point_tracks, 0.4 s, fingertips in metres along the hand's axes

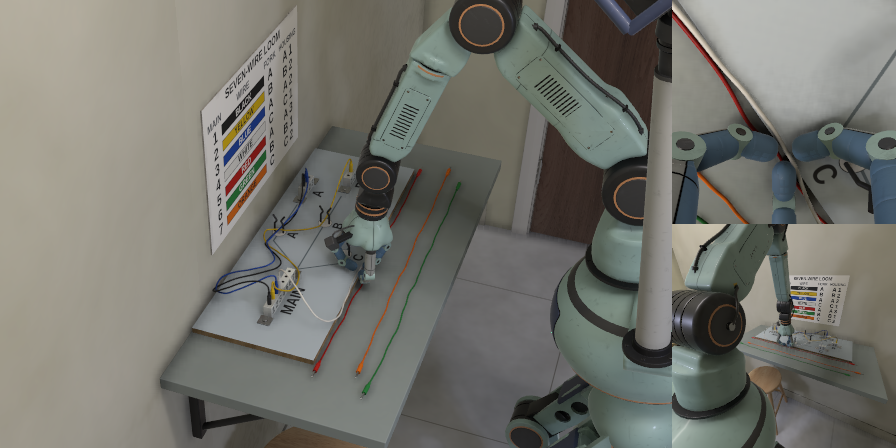R 46 91 1927, -11 76 64, -18 -64 74, 13, tips 0 -14 133, 13 8 132, -13 7 133. Base. Camera 1254, 2 -79 -61
0: (367.8, 222.6, 1.851)
1: (361.2, 276.9, 1.915)
2: (357.7, 265.0, 1.940)
3 thumb: (0.000, -0.014, 0.133)
4 index: (0.013, 0.008, 0.132)
5 middle: (-0.013, 0.007, 0.133)
base: (0.000, 0.000, 0.000)

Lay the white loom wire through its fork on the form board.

0: (368.0, 216.9, 1.843)
1: (361.2, 270.1, 1.910)
2: (358.6, 261.2, 1.928)
3 thumb: (0.000, -0.016, 0.133)
4 index: (0.007, 0.004, 0.133)
5 middle: (-0.006, 0.003, 0.133)
